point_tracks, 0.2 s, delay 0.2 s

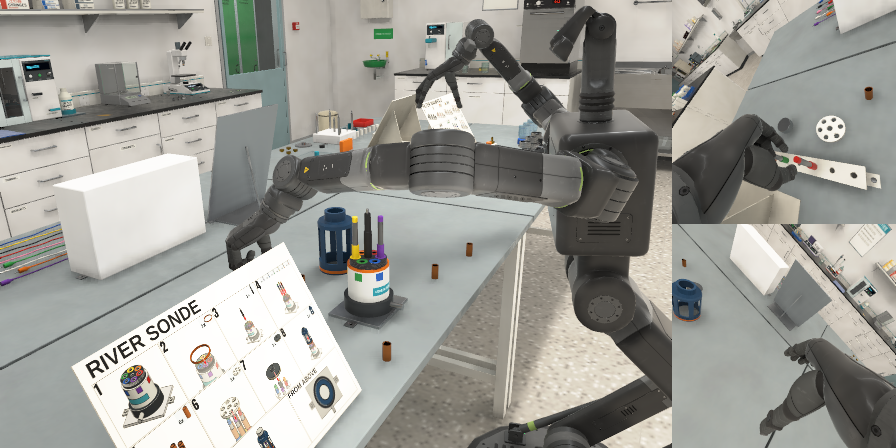R 307 -355 1636, 3 94 34, -96 -7 28, 96, tips 15 -12 123, 21 106 124, 4 106 125, -13 107 122, -28 104 102. L -170 99 1098, 4 94 34, 99 -7 8, 11, tips 15 -28 125, 15 -66 125, 7 -43 74, -10 -40 66, -22 -39 59. Base. Camera 626, -3 -94 -34
0: (439.5, 61.3, 1.595)
1: (458.2, 103.5, 1.620)
2: (418.7, 103.2, 1.652)
3: (0.015, -0.012, 0.123)
4: (0.021, 0.106, 0.124)
5: (0.004, 0.106, 0.125)
6: (-0.013, 0.107, 0.122)
7: (-0.028, 0.104, 0.102)
10: (244.0, 215.9, 1.056)
11: (257.5, 272.1, 1.099)
12: (241.8, 273.3, 1.096)
13: (0.015, -0.028, 0.125)
14: (0.015, -0.066, 0.125)
15: (0.007, -0.043, 0.074)
16: (-0.010, -0.040, 0.066)
17: (-0.022, -0.039, 0.059)
base: (0.000, 0.000, 0.000)

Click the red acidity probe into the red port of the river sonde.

0: (439.5, 61.4, 1.595)
1: (458.2, 103.5, 1.620)
2: (418.7, 103.3, 1.652)
10: (241.8, 237.4, 1.067)
11: (255.4, 292.1, 1.110)
12: (239.8, 293.6, 1.106)
13: (0.016, -0.028, 0.124)
14: (0.016, -0.066, 0.125)
15: (0.007, -0.043, 0.073)
17: (-0.021, -0.040, 0.059)
